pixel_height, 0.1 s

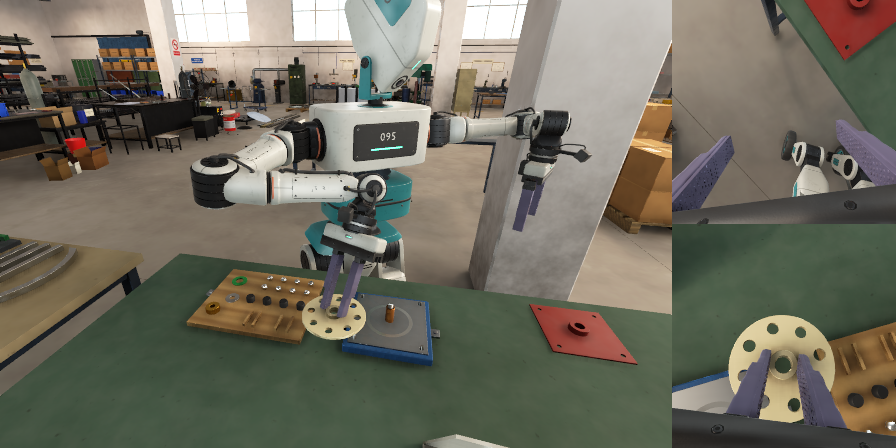R -1 449 532, -27 89 -38, -81 0 59, 33. L 538 373 822, 1 100 0, -66 1 -75, 128. Base. Camera 539, 0 43 90, 100 -1 0

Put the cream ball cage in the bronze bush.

R358298096501499499496 L524217166500500500500 B500500500
